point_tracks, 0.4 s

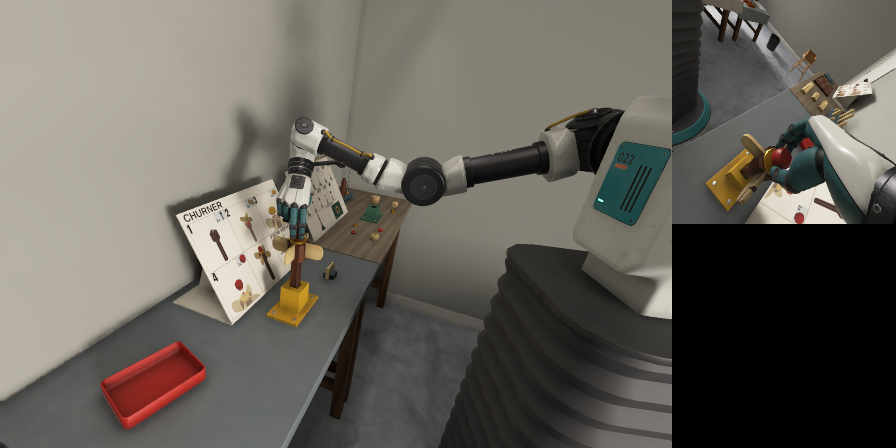R -94 16 784, -12 92 38, -4 38 -92, 25, tips 17 27 125, 25 67 125, 6 68 125, -10 43 56, -22 42 51. Base. Camera 563, 11 -92 -38
0: (301.1, 183.6, 0.739)
1: (299.0, 226.0, 0.805)
2: (296.2, 233.2, 0.764)
3: (0.017, 0.027, 0.125)
4: (0.025, 0.067, 0.125)
5: (0.006, 0.068, 0.125)
6: (-0.010, 0.043, 0.056)
7: (-0.022, 0.042, 0.051)
base: (0.000, 0.000, 0.000)

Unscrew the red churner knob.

0: (301.5, 183.1, 0.738)
1: (303.9, 225.8, 0.807)
2: (291.8, 232.5, 0.761)
3: (0.017, 0.022, 0.125)
4: (0.025, 0.072, 0.125)
5: (0.006, 0.073, 0.125)
7: (-0.021, 0.042, 0.051)
